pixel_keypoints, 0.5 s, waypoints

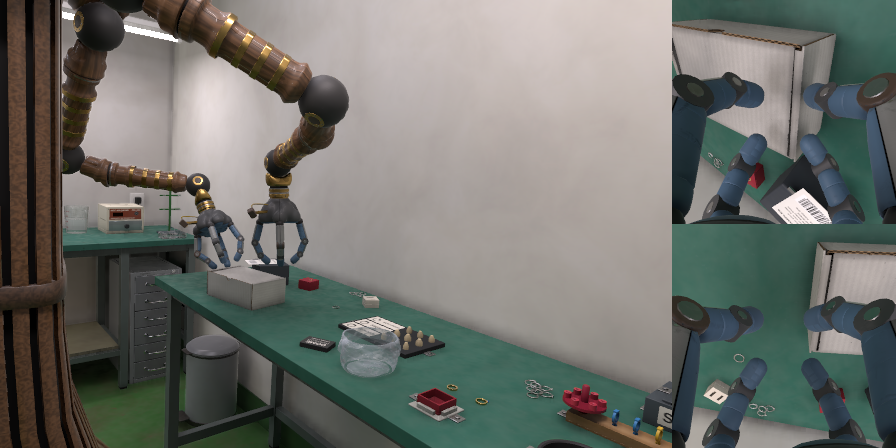R -165 102 1468, 1 99 11, -12 -11 99, 58, tips 0 -39 179, 38 0 179, 0 39 179, -38 0 179. L -367 121 1627, 37 90 -22, -93 35 -15, 56, tips 0 38 179, 38 0 179, 0 -38 179, -38 0 179. Base. Camera 1270, 6 -99 -12

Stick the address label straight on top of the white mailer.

R443490501444553498444546504t500499501i500500500m500501501r500500500 L374491505378546505402530511t500500499i500500500m500500500r499500500 B500500500
